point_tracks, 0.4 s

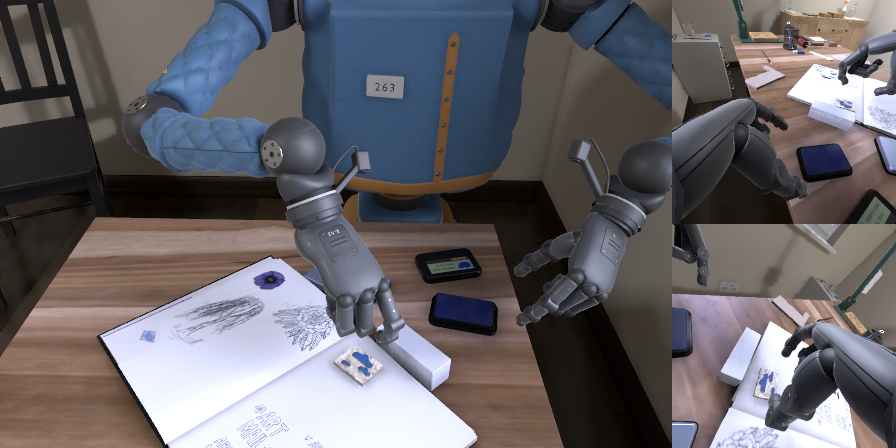R 27 119 683, 3 81 58, 51 48 -71, 36, tips 17 10 114, 27 82 115, 6 44 75, -13 40 67. L 255 92 754, -62 54 57, 13 -64 76, 53, tips 17 1 124, 28 -93 125, 6 -44 74, -13 -40 66. Camera 570, -1 -82 -58
0: (355.9, 242.8, 0.613)
1: (344.9, 308.4, 0.703)
2: (370.1, 336.8, 0.663)
3: (0.017, 0.010, 0.114)
4: (0.027, 0.082, 0.115)
5: (0.006, 0.044, 0.075)
6: (-0.013, 0.040, 0.067)
10: (608.3, 245.6, 0.685)
11: (524.3, 273.4, 0.781)
12: (531.1, 313.8, 0.726)
13: (0.017, 0.001, 0.124)
14: (0.028, -0.093, 0.125)
15: (0.006, -0.044, 0.074)
16: (-0.013, -0.040, 0.066)

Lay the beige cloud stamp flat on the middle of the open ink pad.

0: (355.2, 268.0, 0.623)
1: (342.2, 330.4, 0.711)
2: (367.8, 359.7, 0.672)
4: (0.027, 0.083, 0.115)
10: (683.2, 224.1, 0.646)
11: (585.1, 256.1, 0.742)
12: (596.9, 297.2, 0.687)
14: (0.028, -0.094, 0.125)
